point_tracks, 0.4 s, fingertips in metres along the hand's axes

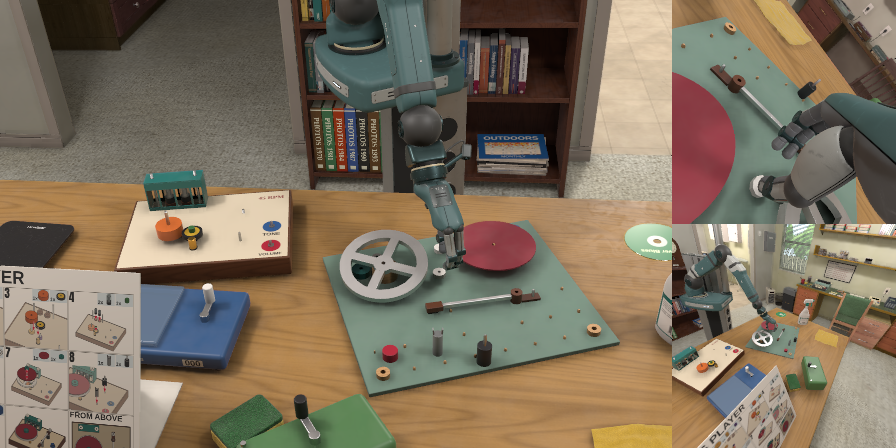R 201 55 1407, 7 82 57, 20 55 -81, 31, tips 15 24 124, 23 70 125, 6 70 125. Base. Camera 924, -6 -82 -57
0: (447.1, 198.1, 1.339)
1: (441.8, 245.6, 1.428)
2: (450.7, 261.9, 1.386)
3 thumb: (0.015, 0.024, 0.124)
4 index: (0.023, 0.070, 0.125)
5 middle: (0.006, 0.070, 0.125)
base: (0.000, 0.000, 0.000)

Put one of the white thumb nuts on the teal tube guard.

0: (440.0, 198.6, 1.347)
1: (435.1, 245.6, 1.436)
2: (443.5, 262.1, 1.394)
3 thumb: (0.015, 0.023, 0.124)
